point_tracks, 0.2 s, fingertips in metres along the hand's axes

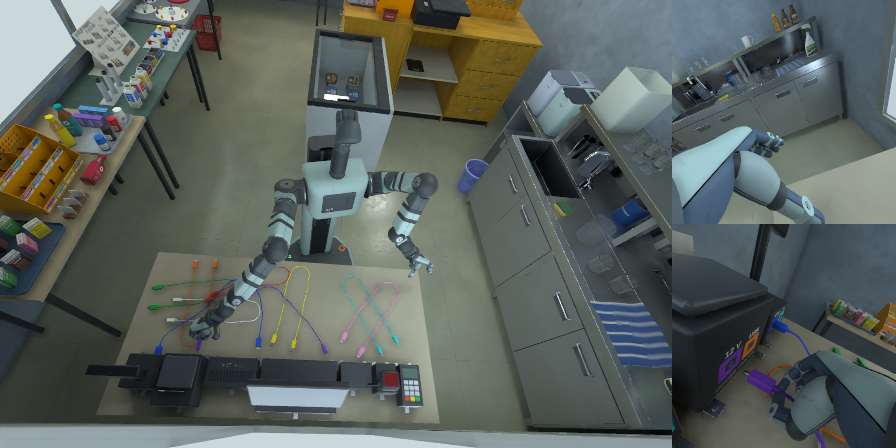R -531 452 1194, -15 85 51, -99 -15 -4, 0, tips 15 30 90, 16 44 92, 6 38 53, -8 35 48. L 375 222 1357, -1 85 53, -96 14 -23, 81, tips 13 10 103, 18 -89 104, 3 -89 105, -11 -90 102. Base. Camera 1336, 12 -55 -83
0: (196.9, 317.2, 1.133)
1: (202.0, 338.6, 1.195)
2: (196.8, 337.9, 1.194)
3 thumb: (0.015, 0.030, 0.090)
4 index: (0.016, 0.044, 0.092)
5 middle: (0.006, 0.038, 0.053)
6 ring: (-0.008, 0.035, 0.048)
10: (423.6, 251.4, 1.293)
11: (408.9, 274.8, 1.345)
12: (429.3, 270.9, 1.368)
13 thumb: (0.013, 0.010, 0.103)
14 index: (0.018, -0.089, 0.104)
15 middle: (0.003, -0.089, 0.105)
16 ring: (-0.011, -0.090, 0.102)
base: (0.000, 0.000, 0.000)

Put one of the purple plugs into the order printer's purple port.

0: (196.4, 318.0, 1.131)
1: (201.6, 339.5, 1.192)
2: (196.4, 338.8, 1.192)
3 thumb: (0.015, 0.034, 0.088)
4 index: (0.017, 0.040, 0.089)
10: (423.6, 251.5, 1.293)
11: (409.0, 274.9, 1.345)
12: (429.3, 271.0, 1.368)
